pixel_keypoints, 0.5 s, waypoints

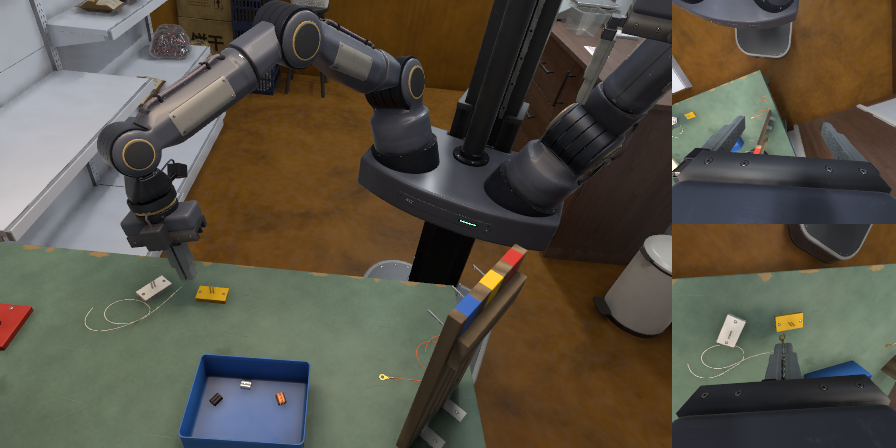R -249 79 729, 17 82 55, 98 -11 -14, 2. L 348 -134 497, -8 75 65, 88 36 -31, 110. Base. Camera 634, 8 -75 -65

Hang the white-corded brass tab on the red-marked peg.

R335459478375553459381553447 L863152500861348500742300500 B500500500
